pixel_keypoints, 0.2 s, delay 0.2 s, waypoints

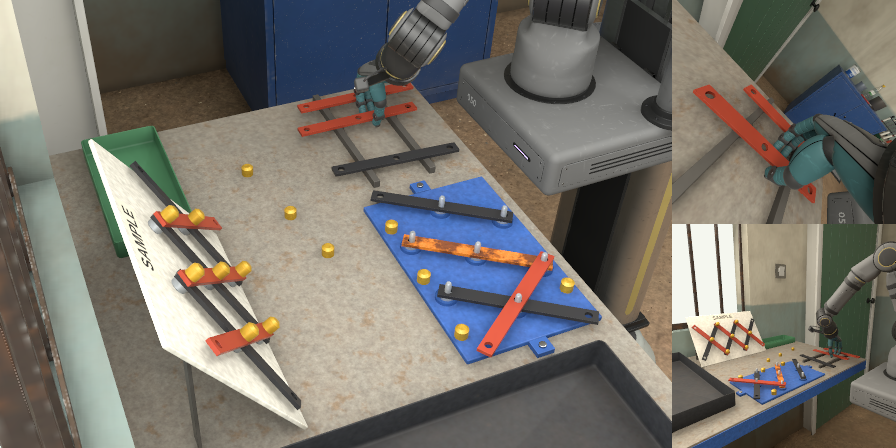R 56 -174 1423, -2 75 66, -37 -62 69, 23, tips 13 21 105, 21 56 106, 6 56 105. Base. Camera 830, 2 -75 -66

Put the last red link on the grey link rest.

R538228498541343496528317500t500497500i500505500m500505500 B501499500
